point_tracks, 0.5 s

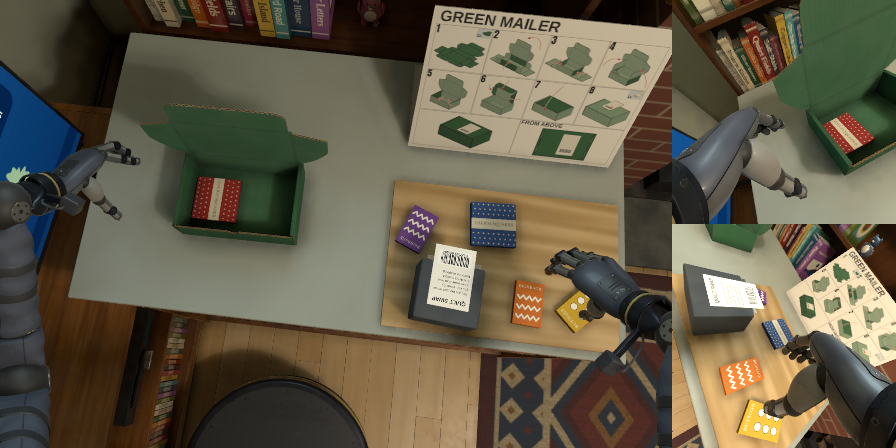R 407 118 926, 0 23 97, -52 -83 20, 76, tips 15 1 125, 21 93 125, 4 93 125, -12 93 122, -28 94 107. L -388 -70 970, 34 28 90, -18 95 -23, 93, tips 15 8 124, 21 -98 126, 4 -102 126, -12 -103 122, -28 -100 105. Base. Camera 1214, 0 -24 -97
0: (601.4, 282.1, 0.809)
1: (584.8, 314.3, 0.916)
2: (551.2, 267.1, 0.935)
3: (0.015, 0.001, 0.125)
4: (0.021, 0.093, 0.125)
5: (0.004, 0.093, 0.125)
6: (-0.012, 0.093, 0.122)
7: (-0.028, 0.094, 0.107)
10: (71.7, 159.1, 0.863)
11: (114.4, 214.3, 0.957)
12: (131.5, 156.2, 0.984)
13: (0.015, 0.008, 0.124)
14: (0.021, -0.098, 0.126)
15: (0.004, -0.102, 0.126)
16: (-0.012, -0.103, 0.122)
17: (-0.028, -0.100, 0.105)
base: (0.000, 0.000, 0.000)

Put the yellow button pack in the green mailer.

0: (641.7, 297.4, 0.804)
1: (622.9, 326.7, 0.912)
2: (583.9, 282.1, 0.930)
3: (0.015, 0.001, 0.124)
4: (0.021, 0.093, 0.126)
6: (-0.012, 0.094, 0.122)
7: (-0.028, 0.095, 0.107)
10: (71.6, 159.2, 0.863)
11: (114.2, 214.4, 0.957)
12: (131.4, 156.1, 0.984)
13: (0.015, 0.008, 0.125)
14: (0.021, -0.102, 0.125)
15: (0.004, -0.103, 0.126)
17: (-0.028, -0.101, 0.104)
